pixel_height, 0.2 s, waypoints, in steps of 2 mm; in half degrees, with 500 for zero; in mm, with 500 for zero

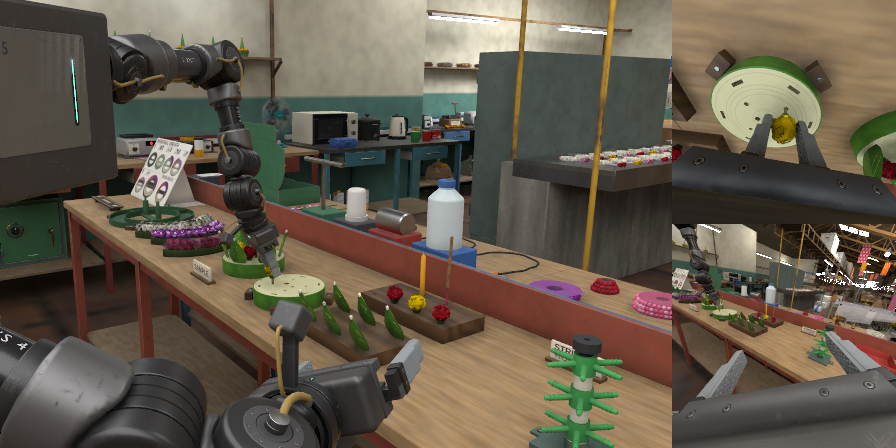R 23 274 564, 37 7 93, 88 -35 -33, 110. L -155 460 1466, 30 94 16, -47 0 88, 33. Camera 1397, 0 23 97, 100 -1 0

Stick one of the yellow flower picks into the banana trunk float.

R357363561500500500500 L271275461500500500498
